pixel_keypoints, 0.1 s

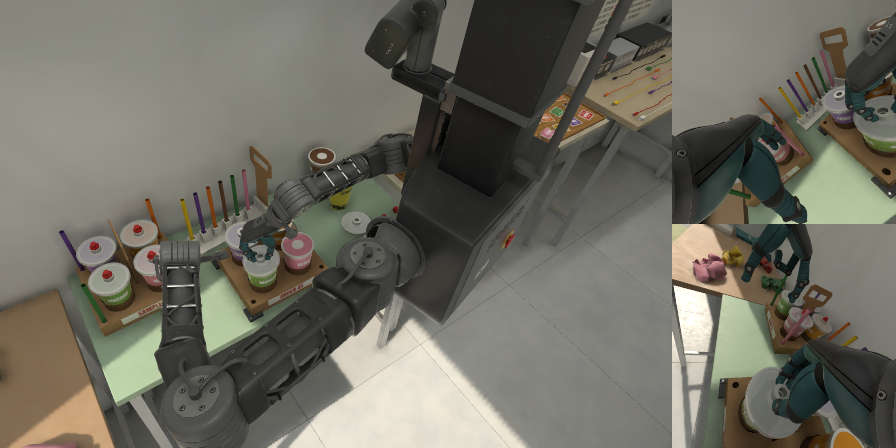R -199 84 1241, 2 69 72, -100 -1 3, 19, tips 15 30 124, 24 64 126, 6 64 124, -10 43 55. L -349 123 1115, -6 67 74, 48 67 -57, 89, tips 14 5 124, 24 -98 126, 6 -99 125, -10 -40 66. Base. Camera 1151, 6 -67 -74

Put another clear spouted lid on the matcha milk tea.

R421500501429547502420547501t503523491i499486496m500491496r500500500 L343528500t500500500m500500500r500499499 B500500500
